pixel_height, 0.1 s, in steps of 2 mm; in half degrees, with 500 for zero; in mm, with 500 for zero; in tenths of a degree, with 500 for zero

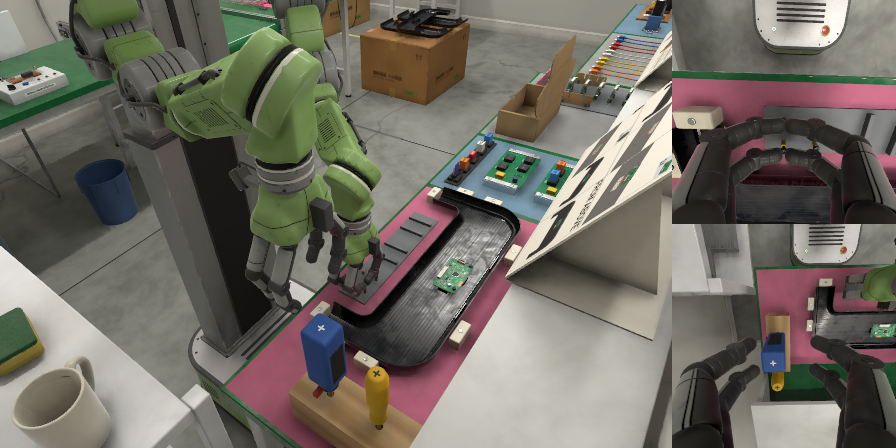R -68 419 405, 0 100 0, 60 0 80, 60, tips 18 -38 147, 18 38 147, -18 38 147, -18 -38 147. L -3 678 633, 0 100 0, 60 0 80, 0, tips 18 7 130, 18 -6 130, -18 -9 131, -18 9 131. Base. Camera 1477, -4 64 77, 100 7 0

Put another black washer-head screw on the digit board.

R302276529500500500501i500500500m500500500r500500500 L360278405500500500501t500500500i500501499m500504498r500496498 B500500500
